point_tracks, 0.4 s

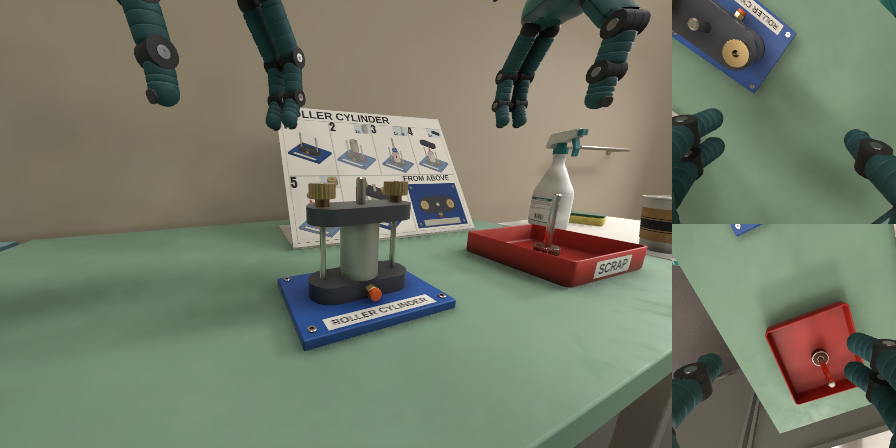R 237 -133 274, -1 97 23, -4 -23 97, 90, tips 0 -54 145, 12 53 147, -12 53 146. L -84 -103 204, -1 97 22, -55 18 -81, 88, tips 0 53 145, 12 -52 147, -12 -52 147. Base. Head 1 13. Camera 140, 0 -98 -22
0: (570.9, -24.8, 0.247)
1: (600.2, 89.4, 0.221)
2: (510.2, 114.1, 0.328)
3: (0.000, -0.054, 0.145)
4: (0.012, 0.053, 0.147)
5: (-0.012, 0.053, 0.146)
10: (219.6, -81.0, 0.177)
11: (160.3, 80.1, 0.160)
12: (281.4, 111.4, 0.248)
13: (0.000, 0.053, 0.145)
14: (0.012, -0.052, 0.147)
15: (-0.012, -0.052, 0.147)
base: (0.000, 0.000, 0.000)
head: (0.024, 0.223)

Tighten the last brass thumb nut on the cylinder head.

0: (570.8, -26.3, 0.247)
1: (600.1, 88.0, 0.221)
2: (509.9, 113.1, 0.328)
3: (0.000, -0.055, 0.145)
4: (0.012, 0.052, 0.146)
5: (-0.012, 0.052, 0.146)
10: (59.2, -125.8, 0.158)
11: (1.2, 42.6, 0.130)
12: (149.1, 99.4, 0.238)
13: (0.000, 0.054, 0.145)
14: (0.012, -0.053, 0.147)
15: (-0.012, -0.053, 0.146)
